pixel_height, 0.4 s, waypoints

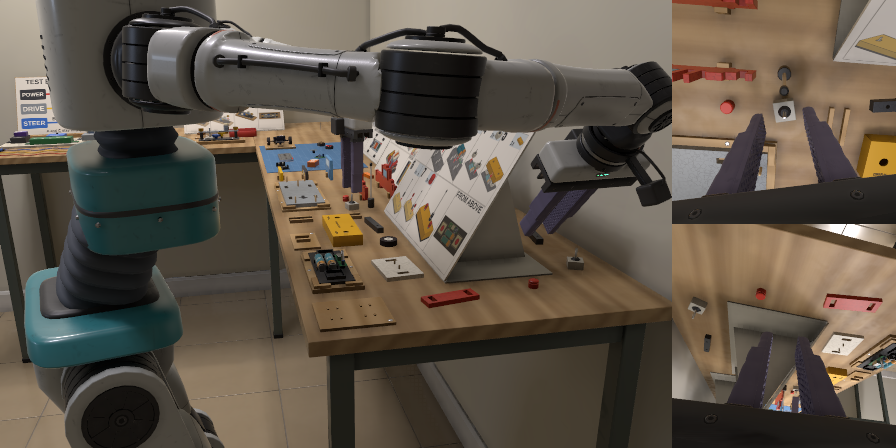R 289 270 838, -18 75 63, -97 -1 -26, 26. L 31 343 1388, 0 100 0, 38 0 -93, 42. Base. Camera 401, -1 30 95, 100 2 0

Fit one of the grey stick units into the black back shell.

R580225109520549500500 L351184058
